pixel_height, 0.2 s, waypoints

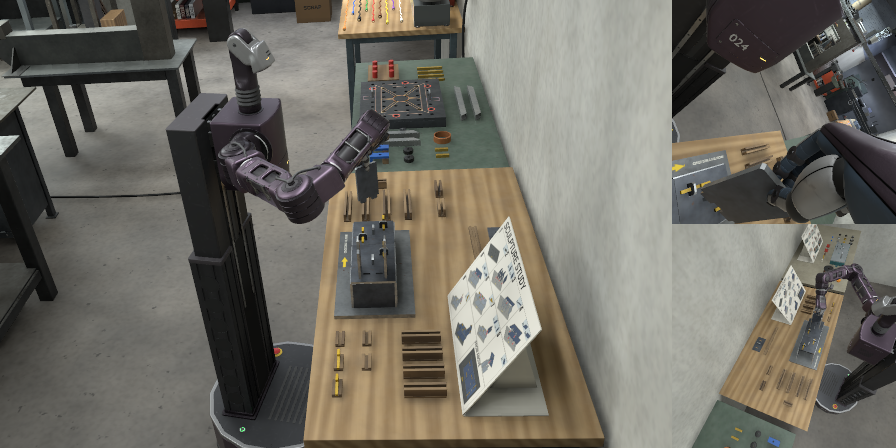R 13 869 1558, 20 96 17, -48 -6 87, 0, tips 12 32 104, 20 45 106, 5 45 105, -8 33 51, -17 32 45. Base. Camera 1246, -4 56 83, 100 7 0

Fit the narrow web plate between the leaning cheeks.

R364165378500501500500t507541470i494478487m499481487r500500500l500501500 B522426501
